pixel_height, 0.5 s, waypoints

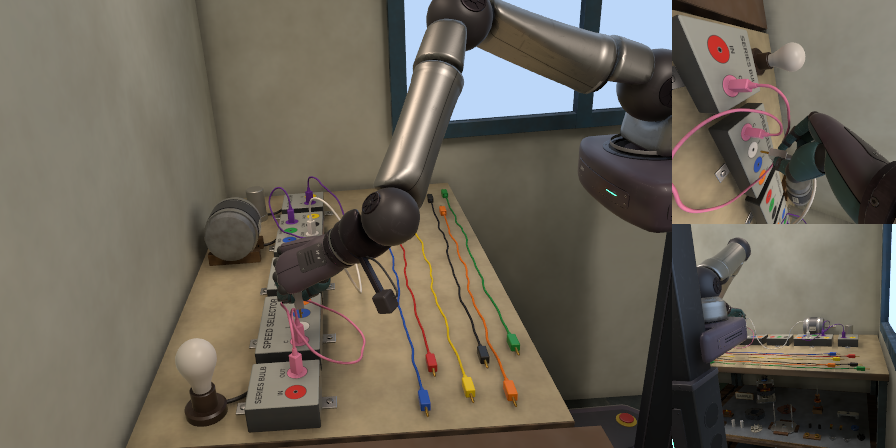R -96 479 829, -18 74 64, -97 -1 -26, 1, tips 16 35 124, 16 58 125, 7 45 63, -10 43 56, -22 42 51. Base. Camera 580, -3 40 92, 100 8 0

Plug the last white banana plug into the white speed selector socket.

R297299095507499501499t501513496i502487496m500500500r500500500l500500500 B499500500
